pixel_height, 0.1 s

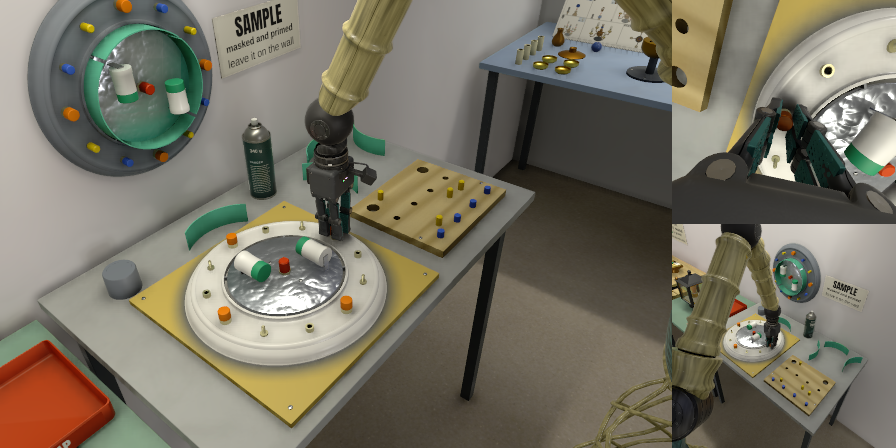R -21 641 867, 1 100 0, -51 0 -86, 17. Base. Camera 691, -2 59 81, 100 3 0

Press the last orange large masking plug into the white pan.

R333225049500500500522 B500500500
